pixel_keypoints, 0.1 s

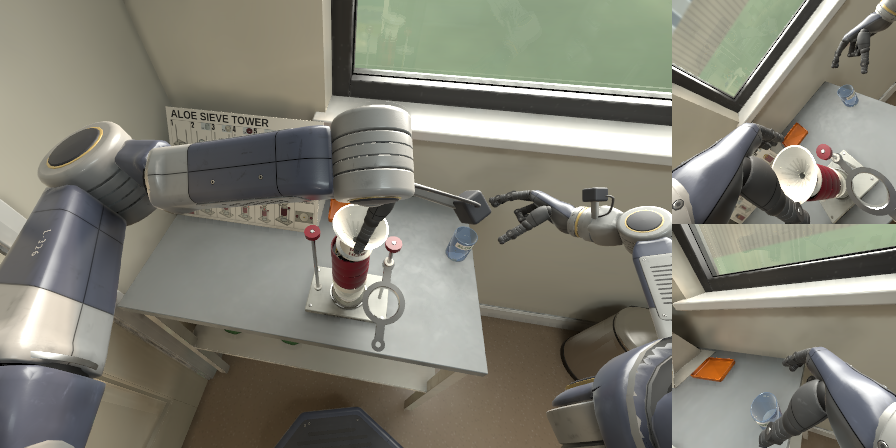R 374 -11 679, -69 34 63, 17 -78 61, 96, tips 15 -9 124, 23 102 125, 6 102 125, -10 40 66, -22 39 59. L 55 -10 475, -13 58 80, -34 73 -59, 96, tips 15 12 123, 21 -104 125, 4 -106 125, -12 -107 122, -28 -103 103. Base. Head -5 52. Camera 684, 0 -62 -79

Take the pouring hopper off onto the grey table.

R723460500666522500658464500t500499500i500500500m500500500r500500500l500500500 L554405500t500500500i500498500m500500500r500500500l500499499 B500500500
